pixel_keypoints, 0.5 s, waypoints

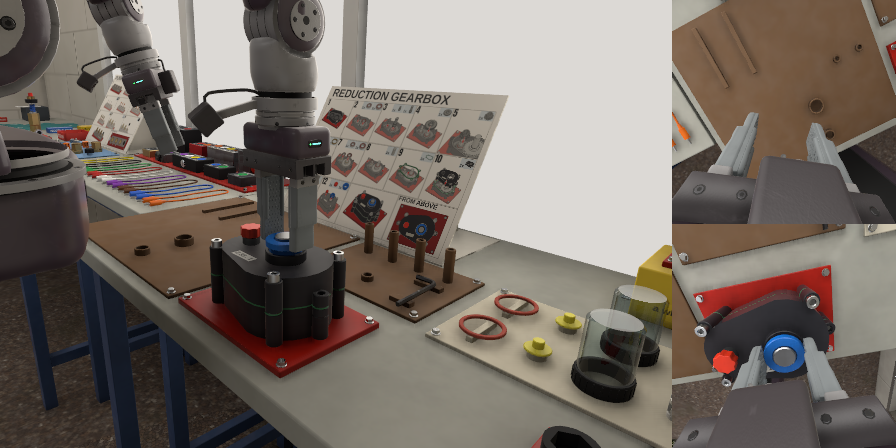R -57 11 540, -2 95 30, 69 23 -69, 44. L -289 -142 824, 27 91 33, 12 31 -94, 57. Base. Camera 1168, 3 -95 -30

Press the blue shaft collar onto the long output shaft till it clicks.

R448371507435519500464537513 L307275499 B500500500
